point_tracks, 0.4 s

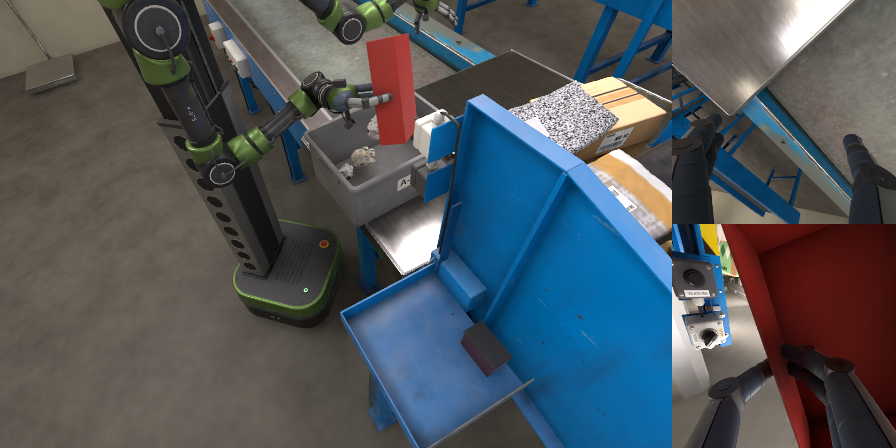R 120 -303 882, 89 10 -44, 41 -61 68, 0, tips 0 -8 146, 12 4 145, -12 8 147. L 383 -762 1431, 51 33 80, -84 -2 54, 126, tips 0 75 145, 12 -74 147, -12 -74 147. Camera 888, -10 -60 -79
0: (340.3, 97.4, 0.935)
1: (384.4, 96.6, 0.875)
2: (387.0, 93.4, 0.888)
3: (0.000, -0.008, 0.146)
4: (0.012, 0.004, 0.145)
5: (-0.012, 0.008, 0.147)
10: (424.7, 0.0, 1.335)
11: (416.3, 30.0, 1.471)
12: (453.8, 19.8, 1.392)
13: (0.000, 0.075, 0.145)
14: (0.012, -0.074, 0.147)
15: (-0.012, -0.074, 0.147)

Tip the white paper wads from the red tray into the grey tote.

0: (330.4, 88.7, 0.959)
1: (364.1, 77.8, 0.869)
2: (368.6, 74.9, 0.880)
3: (0.000, 0.015, 0.134)
4: (0.012, -0.017, 0.132)
5: (-0.012, -0.020, 0.129)
10: (424.7, 0.0, 1.335)
11: (416.3, 30.0, 1.471)
12: (453.7, 19.8, 1.392)
